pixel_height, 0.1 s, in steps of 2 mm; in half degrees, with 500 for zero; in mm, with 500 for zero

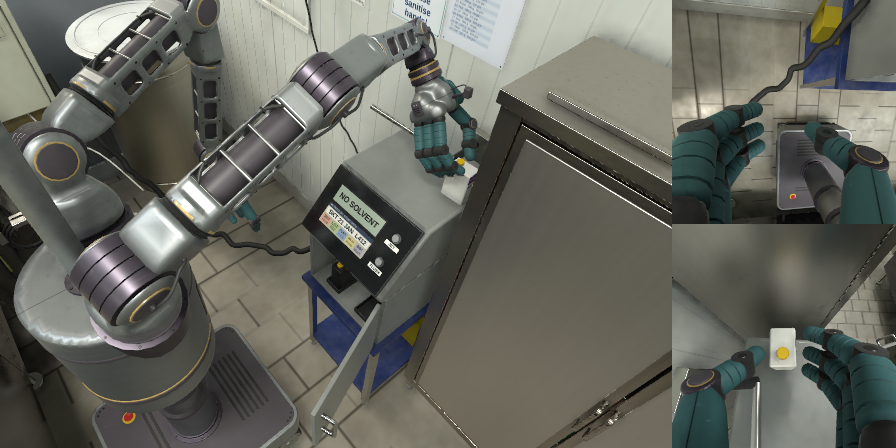R 362 837 942, 44 76 -47, -73 1 -68, 65, tips 0 -48 232, 37 45 235, 0 45 235, -37 45 235. L -298 1280 1093, 22 97 5, 65 -11 -75, 71, tips 0 51 232, 37 -48 235, 0 -48 235, -37 -48 235. Camera 2083, 2 77 64, 100 -3 0

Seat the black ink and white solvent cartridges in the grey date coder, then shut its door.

R458168610500500500495t500501500i500499500m500499500r500499500 L246218402500500500501t500500500i500499500m500500500r500499500
